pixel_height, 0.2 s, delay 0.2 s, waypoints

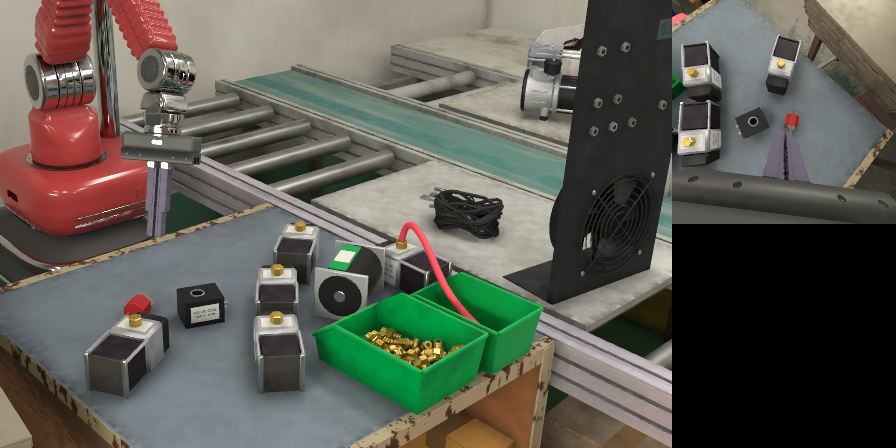R -293 687 1486, -5 94 -33, -98 1 18, 3. Camera 838, 1 41 91, 100 -3 0

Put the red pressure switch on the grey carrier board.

R137237144501506500553
